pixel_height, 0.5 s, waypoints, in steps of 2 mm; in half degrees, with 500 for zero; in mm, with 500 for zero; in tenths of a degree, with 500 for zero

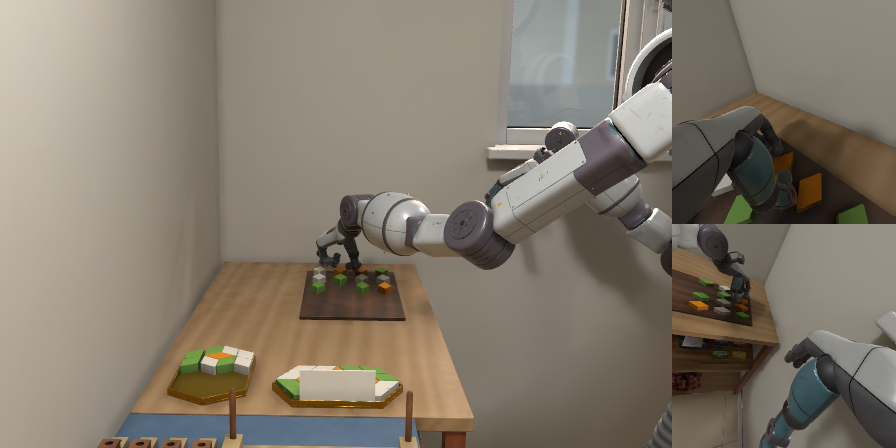R 502 380 2019, 0 100 1, -83 0 56, 119, tips 21 -14 152, 30 130 154, 6 130 155. L 22 534 2001, 20 92 33, 85 0 -52, 16, tips 24 -32 134, 26 -83 136, 9 -55 93. Base. Camera 1384, 0 20 98, 100 -1 0

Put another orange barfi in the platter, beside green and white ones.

R512215502t500500500 L340270422499499499494t500496498i501508498m500500497 B500500500
